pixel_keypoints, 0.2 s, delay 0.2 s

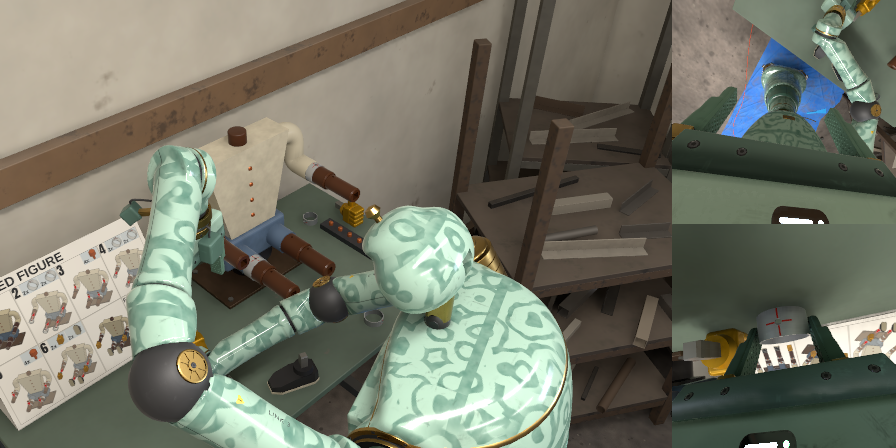R -372 323 1603, -52 16 84, -74 40 -54, 58. L -212 100 1096, -2 79 61, 41 -55 73, 110. Base. Camera 1268, 2 -79 -61

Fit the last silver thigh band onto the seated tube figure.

R352697484346687483319715484 L353504500 B500500500
